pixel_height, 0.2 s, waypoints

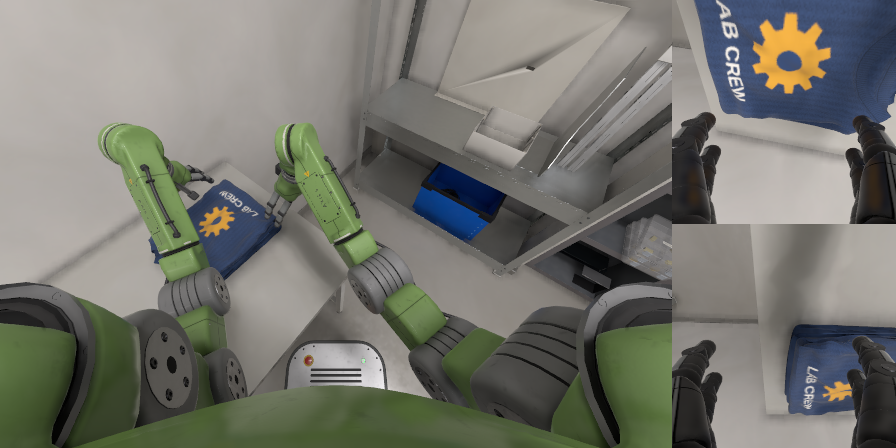R -134 558 421, -23 96 16, -58 -1 -81, 126, tips 18 -74 147, 18 74 147, -18 74 147, -18 -74 146. L -427 534 429, -20 93 30, -56 14 -82, 126, tips 19 75 147, 18 -74 146, -18 -74 147, -18 74 147. Base. Head 0 58. Camera 721, 0 85 53, 100 0 0

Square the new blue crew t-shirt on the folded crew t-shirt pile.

R295202169502498501500t500500500i500500500m500500500r500500500 L175205191504498500500t500500500i500500500m500500500r500500500 B500500500 E500500
